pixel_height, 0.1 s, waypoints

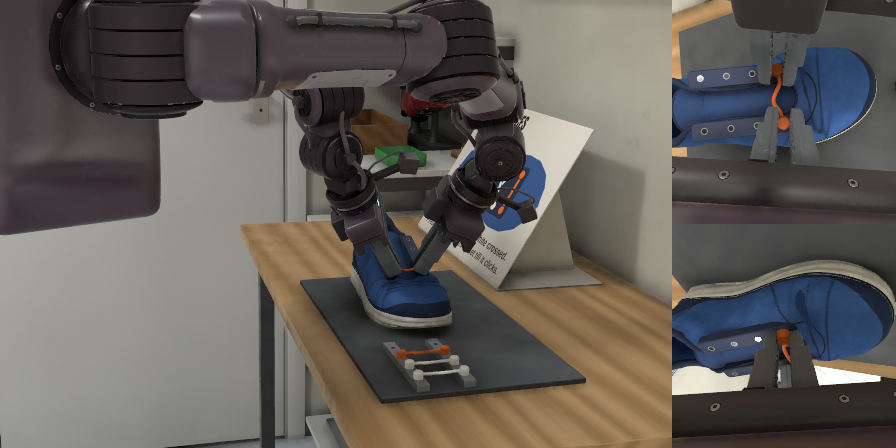R 132 381 1253, -44 85 31, 5 36 -93, 10. L 85 380 1240, 43 84 35, 5 36 -93, 10. Base. Camera 474, 0 25 97, 100 -1 0

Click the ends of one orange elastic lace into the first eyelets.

R423260093498501500510 L391263093498501501510 B500500500
